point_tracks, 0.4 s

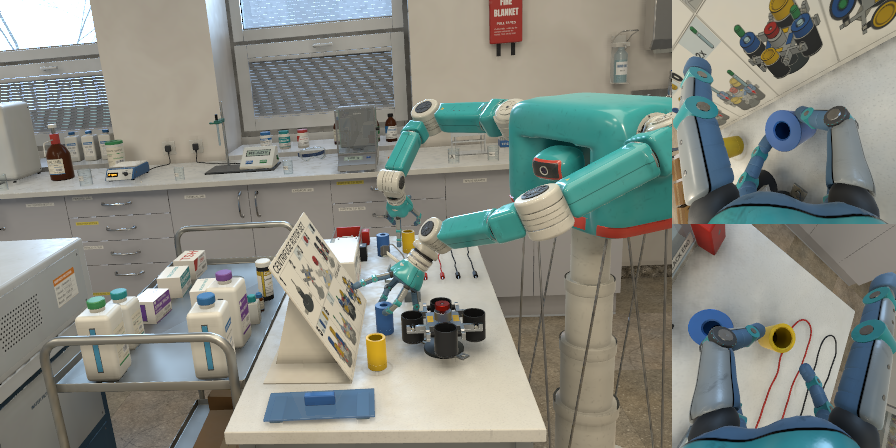R 225 -5 2018, 28 58 77, 93 3 -36, 58, tips 0 -36 123, 96 0 109, 0 35 123, -95 0 110. L 116 199 1483, -58 80 12, -15 -25 96, 36, tips 0 25 123, 89 0 114, 0 -24 123, -91 0 112. Base. Camera 679, -8 -96 -28
0: (396.3, 199.2, 1.926)
1: (392.4, 221.2, 2.032)
2: (415.4, 221.8, 2.004)
3: (0.000, -0.036, 0.123)
4: (0.096, 0.000, 0.109)
5: (0.000, 0.035, 0.123)
6: (-0.095, 0.000, 0.110)
10: (413.0, 266.2, 1.469)
11: (380.6, 301.5, 1.510)
12: (385.8, 310.4, 1.457)
13: (0.000, 0.025, 0.123)
14: (0.089, 0.000, 0.114)
15: (0.000, -0.024, 0.123)
16: (-0.091, 0.000, 0.112)
base: (0.000, 0.000, 0.000)

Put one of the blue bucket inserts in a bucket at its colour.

6: (-0.097, 0.000, 0.108)
10: (412.6, 248.5, 1.451)
11: (380.5, 284.8, 1.491)
12: (383.2, 291.1, 1.451)
13: (0.000, 0.009, 0.115)
14: (0.080, 0.000, 0.120)
15: (0.000, -0.001, 0.112)
16: (-0.082, 0.000, 0.118)
